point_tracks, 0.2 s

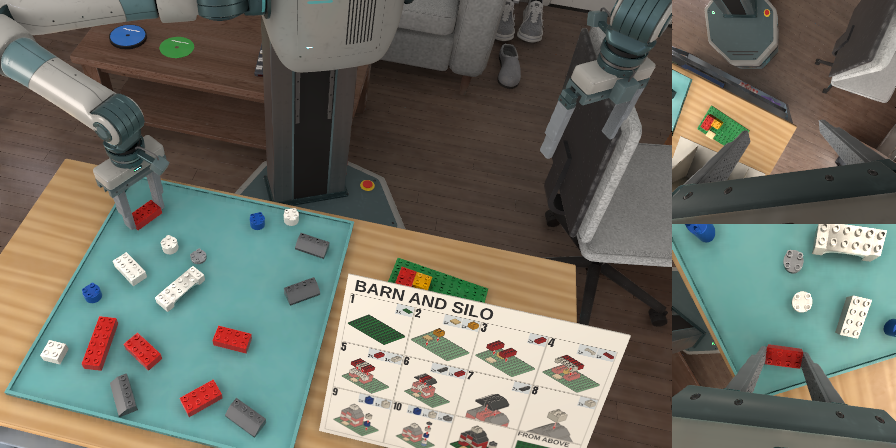R -396 -24 1307, -6 61 79, -65 57 -49, 63. L 437 -151 1135, -5 61 79, 91 -29 29, 128. Base. Camera 1064, 6 -61 -79
0: (131.9, 172.3, 1.212)
1: (159.0, 200.2, 1.327)
2: (126.8, 222.8, 1.286)
10: (604.7, 86.2, 1.040)
11: (611.2, 128.6, 1.156)
12: (544.8, 149.1, 1.113)
base: (0.000, 0.000, 0.000)

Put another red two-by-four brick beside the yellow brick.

0: (131.4, 167.1, 1.201)
1: (156.8, 197.2, 1.314)
2: (128.3, 217.0, 1.278)
10: (604.8, 86.3, 1.040)
11: (611.2, 128.7, 1.156)
12: (544.8, 149.1, 1.113)
